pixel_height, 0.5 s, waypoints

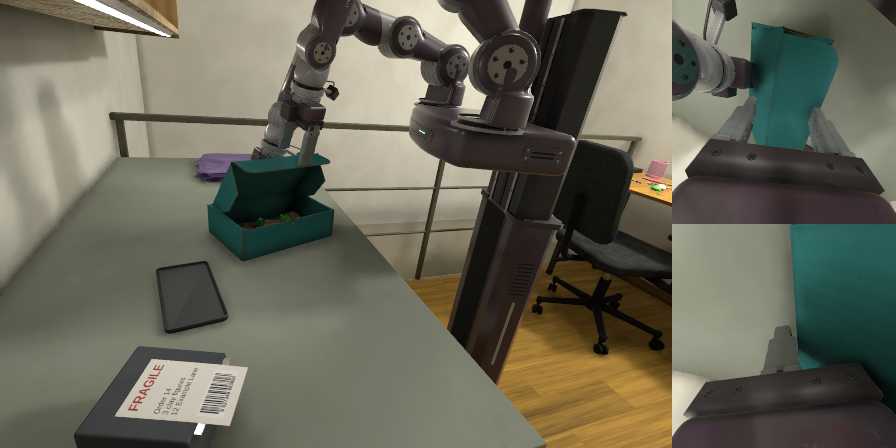R -185 344 926, -30 95 -5, 69 17 -71, 0. L -79 188 821, -17 97 19, 64 25 -72, 74. Base. Camera 413, 4 40 91, 100 -9 0

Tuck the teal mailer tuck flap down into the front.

R256195069500500500500 L295185144500501501501 B500500500
